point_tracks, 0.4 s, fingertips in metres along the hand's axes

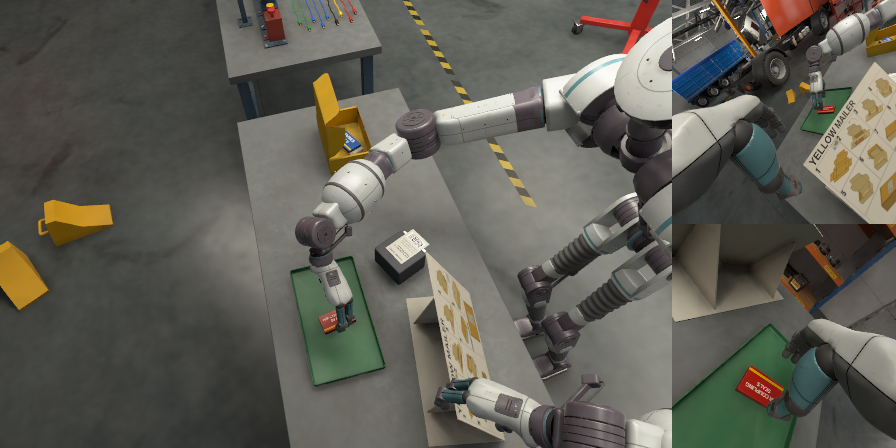R 1 240 1373, -5 64 77, 40 72 -57, 83, tips 21 6 153, 30 109 155, 6 109 154. L 268 360 931, -8 51 86, 89 42 -17, 90, tips 21 -3 153, 30 -113 155, 6 -113 154. Base. Camera 2149, -8 -58 -81
0: (337.8, 284.8, 1.281)
1: (328.4, 293.0, 1.402)
2: (343.0, 322.5, 1.344)
3 thumb: (0.021, 0.006, 0.153)
4 index: (0.030, 0.109, 0.155)
5 middle: (0.006, 0.109, 0.154)
10: (496.8, 397.0, 0.828)
11: (500.9, 423.7, 0.922)
12: (447.6, 395.9, 0.940)
13 thumb: (0.021, -0.003, 0.153)
14 index: (0.030, -0.113, 0.155)
15 middle: (0.006, -0.113, 0.154)
base: (0.000, 0.000, 0.000)

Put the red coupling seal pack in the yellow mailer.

0: (338.3, 288.0, 1.314)
1: (329.2, 296.1, 1.435)
2: (343.1, 324.3, 1.378)
3 thumb: (0.021, 0.008, 0.153)
10: (496.6, 397.4, 0.828)
11: (500.8, 424.0, 0.922)
12: (447.3, 396.1, 0.940)
15 middle: (0.006, -0.114, 0.154)
